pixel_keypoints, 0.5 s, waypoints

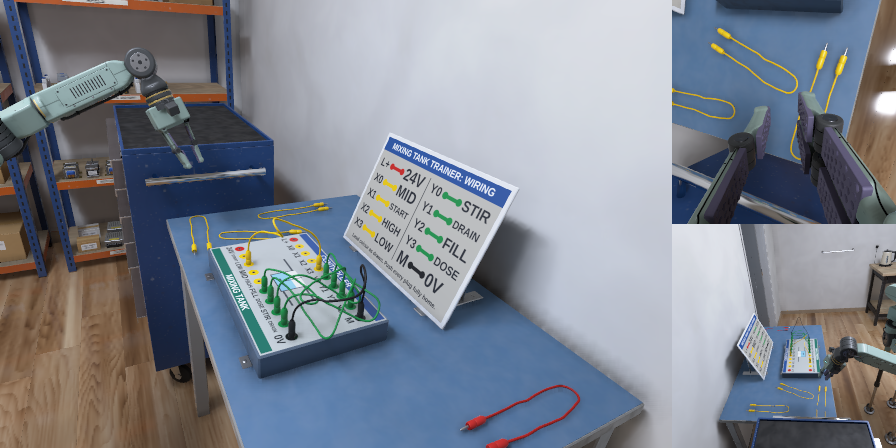R -371 -168 1096, 37 87 33, -77 49 -40, 24. Base. Camera 560, 6 -90 -43

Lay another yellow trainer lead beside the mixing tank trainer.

R380423551390486555375486564 B500500500
